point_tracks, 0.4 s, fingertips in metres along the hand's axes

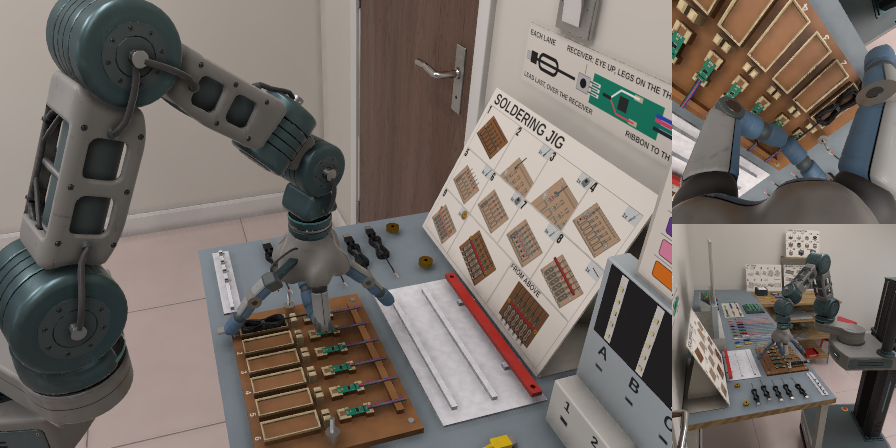R -36 143 915, -1 85 53, -28 -51 81, 0, tips 0 -8 128, 119 0 142, 0 9 128, -120 0 141. Base. Camera 1459, -2 -85 -53
0: (309.6, 252.2, 0.852)
1: (312.6, 322.0, 0.907)
2: (309.3, 313.5, 0.924)
3 thumb: (0.000, -0.008, 0.128)
4 index: (0.119, 0.000, 0.142)
5 middle: (0.000, 0.009, 0.128)
6 ring: (-0.120, 0.000, 0.141)
base: (0.000, 0.000, 0.000)

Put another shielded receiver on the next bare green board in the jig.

0: (311.0, 266.6, 0.868)
1: (313.1, 334.8, 0.922)
2: (309.9, 326.3, 0.939)
3 thumb: (0.000, -0.002, 0.123)
4 index: (0.120, 0.000, 0.141)
5 middle: (0.000, 0.000, 0.119)
